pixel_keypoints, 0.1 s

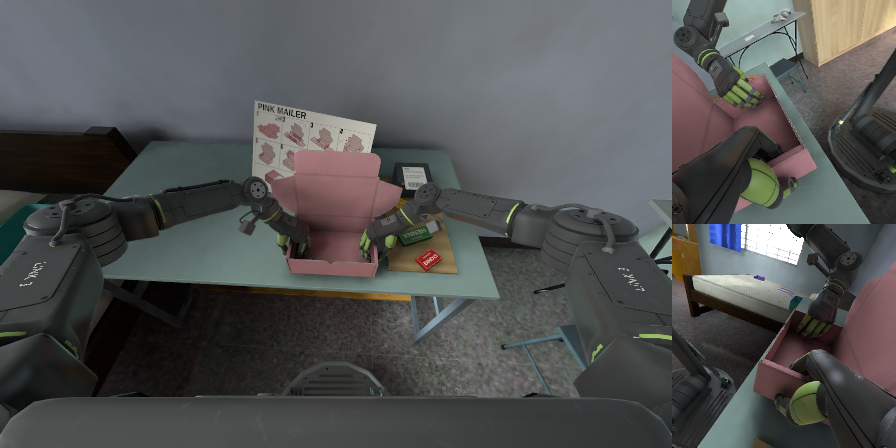R 111 98 685, -14 85 50, -99 -11 -7, 4, tips 16 42 122, 21 62 125, 5 61 125, -13 62 121, -28 62 109. L -118 91 690, -9 77 64, -100 -9 -3, 4, tips 16 -31 124, 23 -50 125, 4 -51 125, -13 -51 122, -28 -50 109. Base. Head 0 53. Camera 1433, 0 -60 -80

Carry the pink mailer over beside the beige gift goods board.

R547496499541549499535549500t502513495i499488496m500492497r501500500l501499500 L455498501454545501459546501t501478492i497515493m501507496r501506498l500501500 B500501500
